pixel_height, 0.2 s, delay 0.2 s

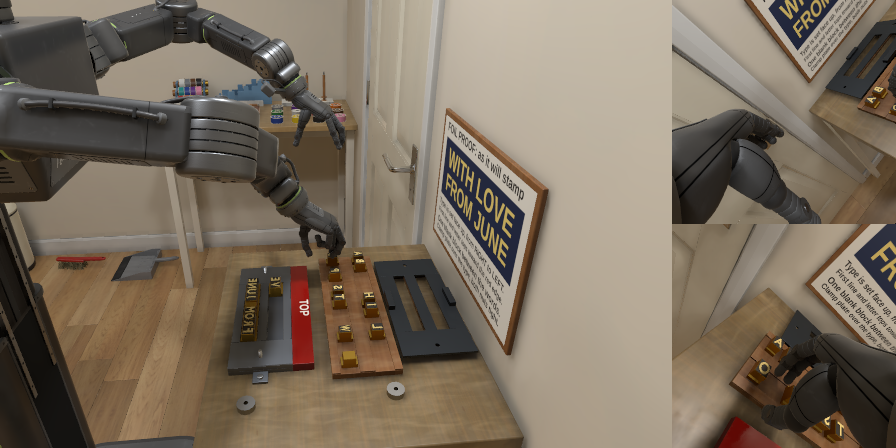R -30 498 820, -1 100 0, 100 1 8, 32, tips 13 17 104, 20 62 105, 5 62 106, -8 34 55, -18 33 49. L -41 342 1032, 0 100 0, -99 0 16, 81, tips 13 10 103, 18 -89 104, 3 -90 105, -11 -90 102, -24 -88 86. Base. Camera 555, 0 47 88, 100 0 0

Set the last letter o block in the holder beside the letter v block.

R332245056500499499500t499499500i500500500m500500500r500500500l500500501 L317143213 B500500500
